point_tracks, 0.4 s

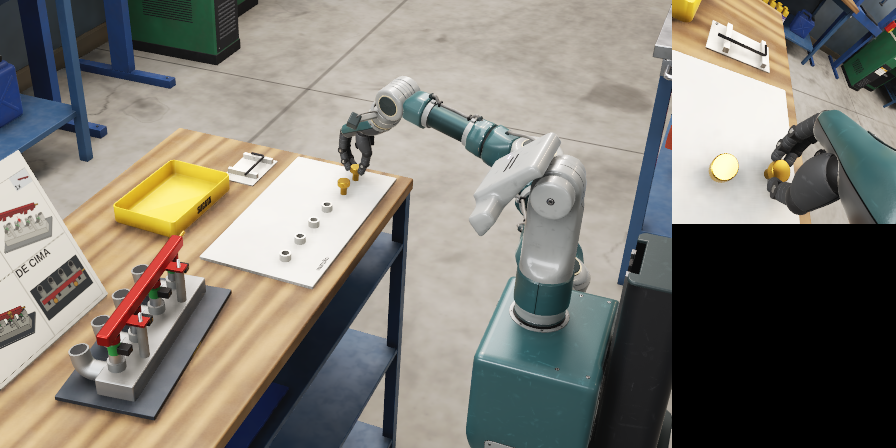R 43 -125 2069, -1 84 54, -64 -42 64, 18, tips 15 29 124, 24 61 125, 6 64 125, -10 40 64, -21 39 57. Base. Camera 1053, 1 -84 -54
0: (356.3, 114.9, 2.004)
1: (360.6, 168.4, 2.057)
2: (349.1, 161.7, 2.081)
3: (0.015, 0.029, 0.124)
4: (0.024, 0.061, 0.125)
5: (0.006, 0.064, 0.125)
6: (-0.010, 0.040, 0.064)
7: (-0.021, 0.039, 0.057)
base: (0.000, 0.000, 0.000)

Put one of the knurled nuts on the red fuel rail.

0: (355.9, 107.8, 1.994)
1: (358.2, 160.5, 2.052)
2: (351.2, 156.5, 2.066)
3: (0.018, 0.055, 0.115)
4: (0.021, 0.047, 0.121)
5: (0.005, 0.049, 0.119)
6: (-0.010, 0.040, 0.059)
7: (-0.020, 0.040, 0.055)
